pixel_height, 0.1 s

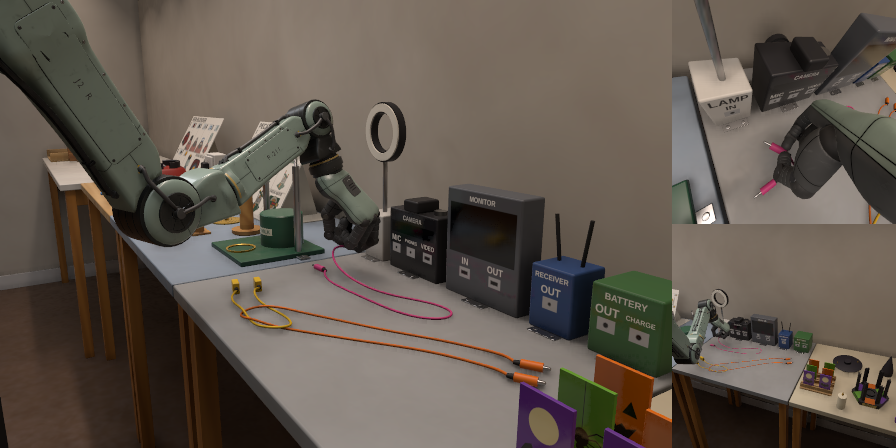R 13 297 1086, -23 94 27, 88 32 -36, 0, tips 22 44 128, 25 67 131, 8 54 76, -14 52 67. Base. Camera 346, 0 22 98, 100 2 0

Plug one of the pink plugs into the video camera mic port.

R344251046503525508500t504525484i506476482m500500500r500500500 B500500500
